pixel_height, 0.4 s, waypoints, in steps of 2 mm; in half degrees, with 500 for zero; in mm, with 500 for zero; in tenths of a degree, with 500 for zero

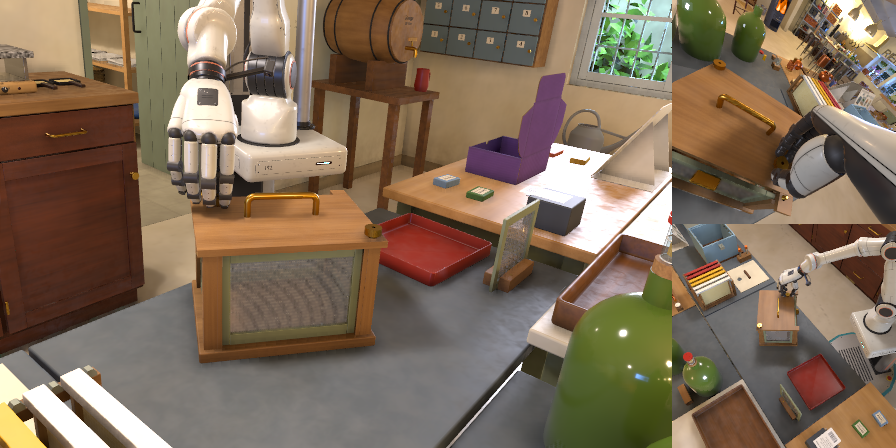R -179 338 925, 1 100 1, 17 1 -98, 21, tips 21 44 177, 30 86 178, 6 86 177, -18 81 173, -39 84 155. Base. Camera 1282, 3 38 92, 100 -8 0

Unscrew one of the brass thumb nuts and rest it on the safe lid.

R219193472500500499507t500497500i500504501m500504500r500507500l500507500
